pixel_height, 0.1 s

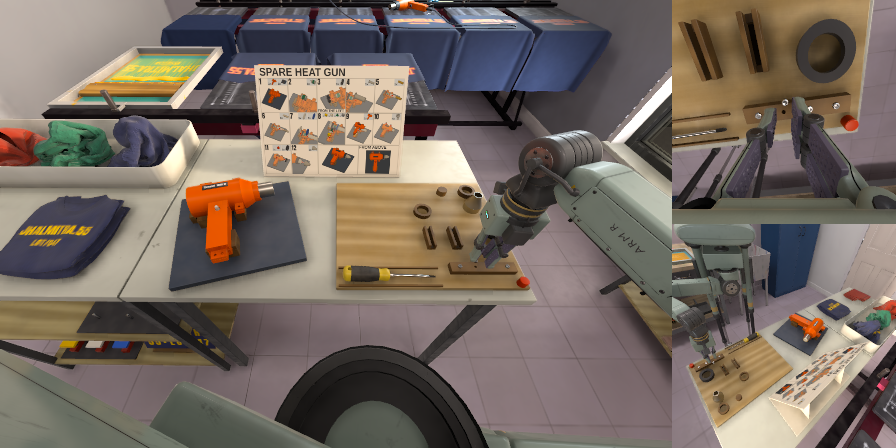R 313 470 309, 0 100 0, 99 0 -15, 17. Base. Head 20 50. Camera 536, 0 77 64, 100 0 0

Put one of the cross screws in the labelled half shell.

R482254062500500500500 B500500500
